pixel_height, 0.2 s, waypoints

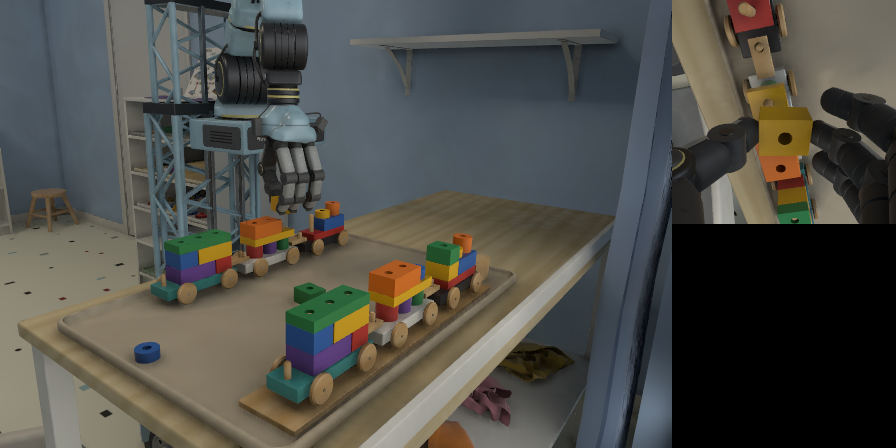R -96 213 979, 0 100 -1, 62 -1 -78, 36, tips 0 -31 175, 30 38 178, 0 29 180, -30 38 178. Base. Camera 357, 1 26 97, 100 -2 0

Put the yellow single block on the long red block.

R301193142501480500485t500512496i500500500m500482495r500500500 B500500500
